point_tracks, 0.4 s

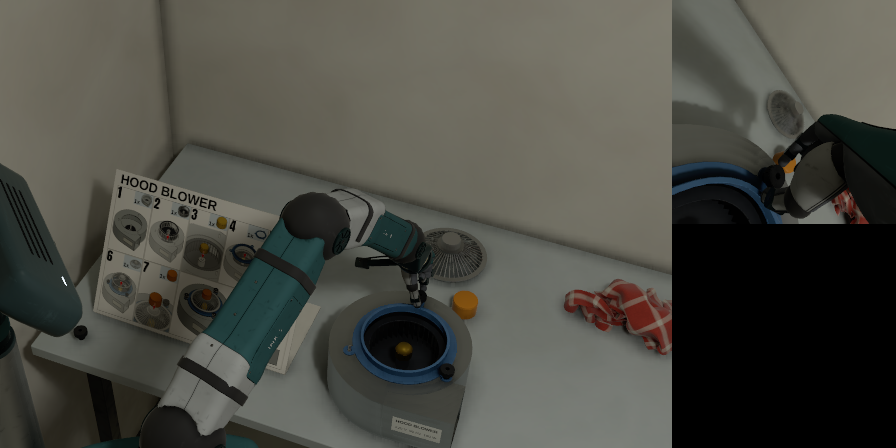R 162 133 1967, 12 82 56, 31 -57 76, 19, tips 15 23 124, 15 71 126, 7 43 74. Base. Camera 1569, 4 -73 -68
0: (414.0, 241.9, 1.899)
1: (416.6, 298.6, 1.952)
2: (421.5, 286.1, 1.982)
3: (0.015, 0.023, 0.124)
4: (0.015, 0.071, 0.126)
5: (0.007, 0.043, 0.074)
base: (0.000, 0.000, 0.000)

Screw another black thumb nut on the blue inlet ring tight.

0: (396.5, 247.6, 1.899)
1: (418.6, 298.3, 1.954)
2: (417.9, 286.8, 1.980)
3: (0.015, 0.027, 0.124)
4: (0.015, 0.065, 0.125)
5: (0.007, 0.044, 0.074)
